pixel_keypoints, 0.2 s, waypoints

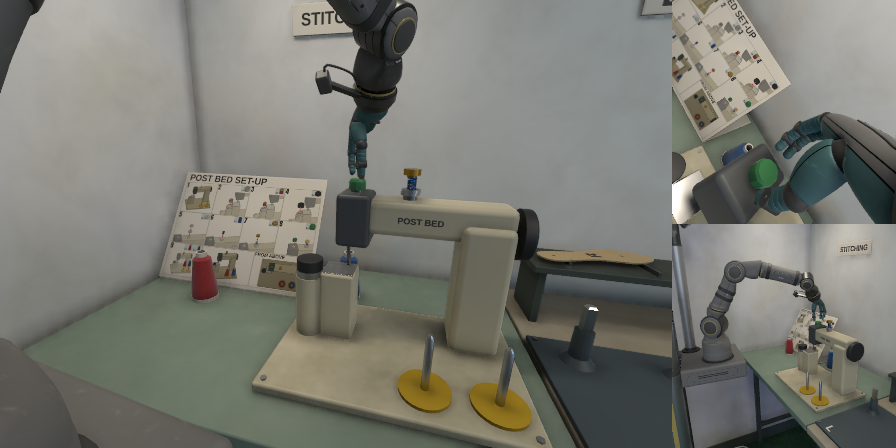R 39 -94 535, -2 96 27, -6 -27 96, 45, tips 12 9 104, 20 66 105, 6 66 105. Base. Camera 367, 2 -96 -27

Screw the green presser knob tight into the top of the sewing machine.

R524328510525439516517433505t501502500i500499500m500500500 B500500500
